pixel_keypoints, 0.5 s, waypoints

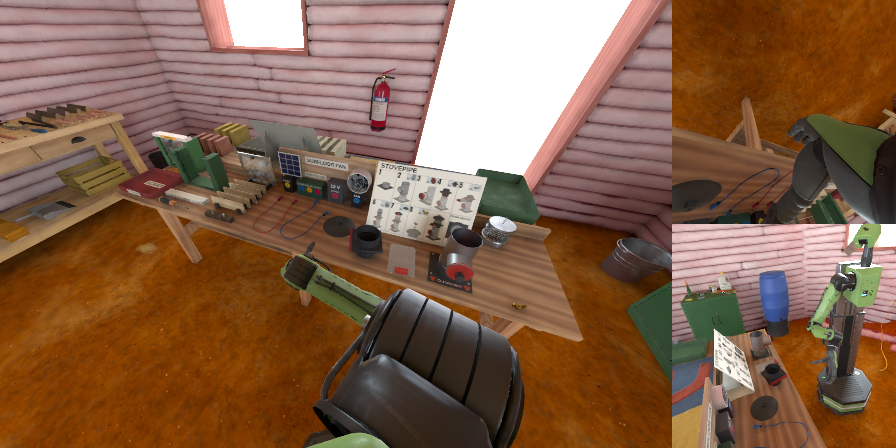R -115 115 759, 8 -43 90, -57 72 40, 96, tips 15 -22 117, 21 117 117, 4 116 120, -12 117 115. Base. Head -55 42. Camera 724, 0 -75 -66

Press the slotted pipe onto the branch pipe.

R456560532488532520464549530t500515505i500489504m500494502r500498501 B500500500 E501500
